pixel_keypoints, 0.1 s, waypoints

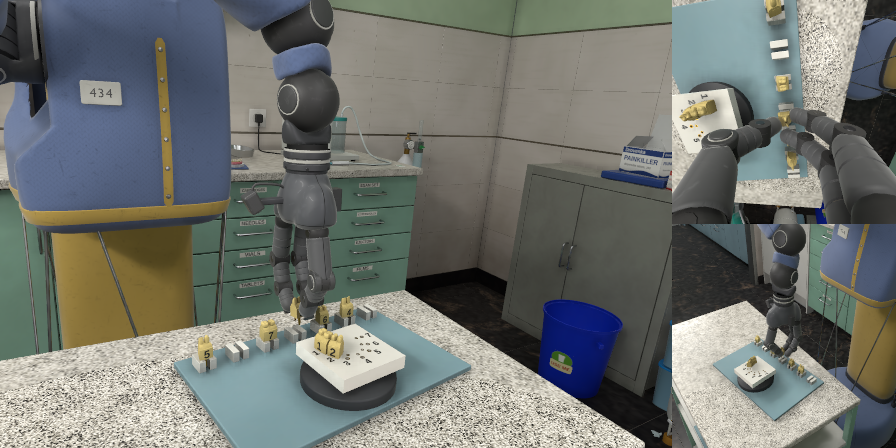R -45 103 648, -4 97 24, -46 -23 86, 3, tips 0 -14 176, 15 16 178, -15 6 176. Base. Camera 1201, 6 -96 -27

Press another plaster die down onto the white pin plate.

R478456456475594462472586459t500507497i500491497m500500500 B500500500
